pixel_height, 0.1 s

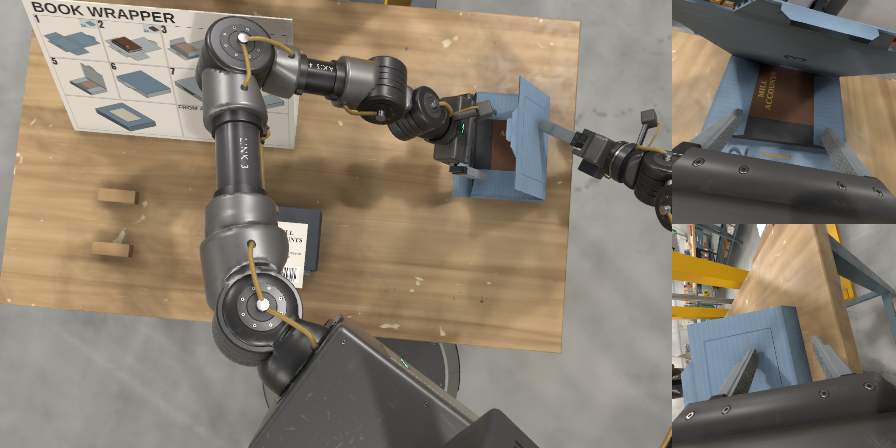R 401 1220 271, -61 61 51, 68 73 -5, 74. L 270 1226 250, 70 70 -9, -13 0 -99, 110. Base. Camera 1270, 0 100 8, 100 0 0

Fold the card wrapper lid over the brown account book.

R549129054499500493501 L484143041500500500500 B500500500
